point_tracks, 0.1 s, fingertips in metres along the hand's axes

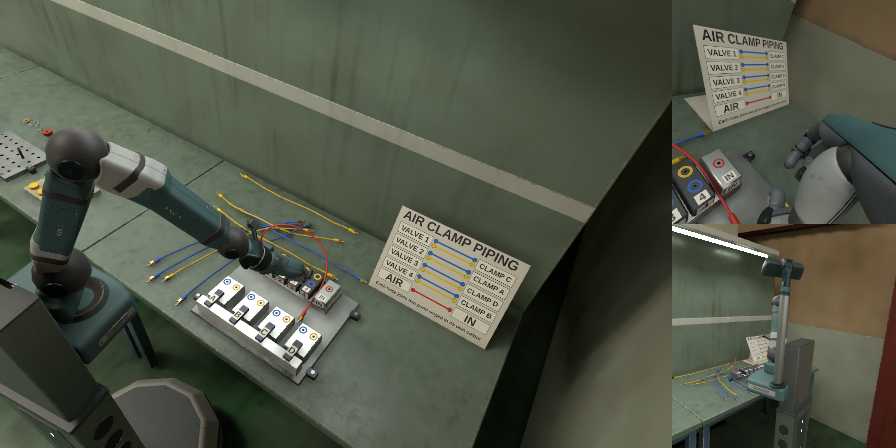R -119 147 1155, 4 46 89, 97 18 -14, 15, tips 18 25 106, 17 68 108, 6 43 74. Base. Camera 1156, 9 -71 -70
0: (285.3, 259.6, 1.049)
1: (285.3, 275.2, 1.157)
2: (297.7, 277.8, 1.153)
3 thumb: (0.018, 0.025, 0.106)
4 index: (0.017, 0.068, 0.108)
5 middle: (0.006, 0.043, 0.074)
base: (0.000, 0.000, 0.000)

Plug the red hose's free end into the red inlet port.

0: (290.7, 263.0, 1.047)
1: (284.9, 282.5, 1.148)
2: (297.7, 284.8, 1.147)
3 thumb: (0.017, 0.025, 0.106)
